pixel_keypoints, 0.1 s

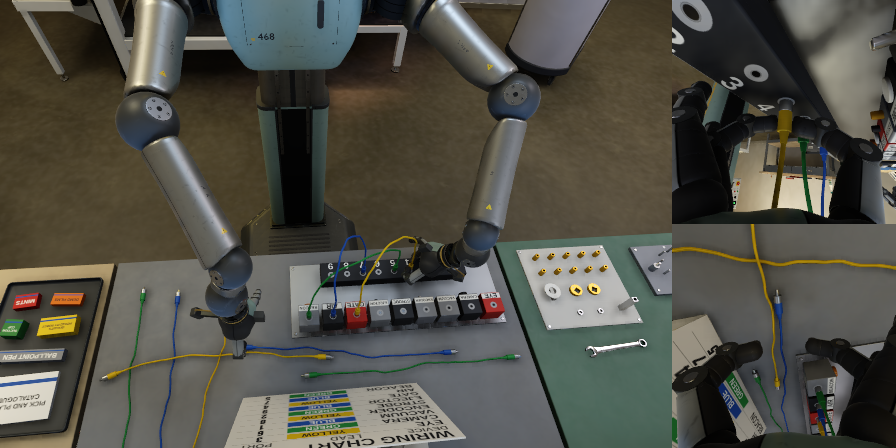R -214 254 958, -5 52 85, -1 -85 52, 40, tips 0 -30 129, 23 102 129, 0 28 130, -23 98 133. L 199 116 1137, -50 23 84, -48 72 -49, 10, tips 0 16 128, 23 -78 145, 0 -12 130, -23 -77 145. Base. Camera 1049, 5 -56 -83

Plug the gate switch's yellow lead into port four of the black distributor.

R400635500407678502410644498t500501500i500500500m500500500r500505495 L600550500567570497573552503t500508500i500490495m500491500r500490495 B500500500
